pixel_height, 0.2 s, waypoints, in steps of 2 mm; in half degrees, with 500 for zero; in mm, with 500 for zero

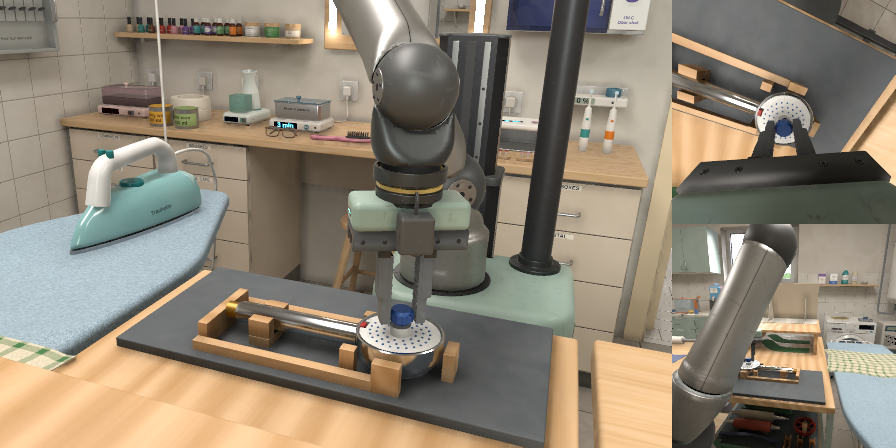R 74 283 553, 0 100 0, 100 0 10, 25. Camera 1240, 1 33 94, 100 -2 0

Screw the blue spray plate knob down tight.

R401308478500505500491
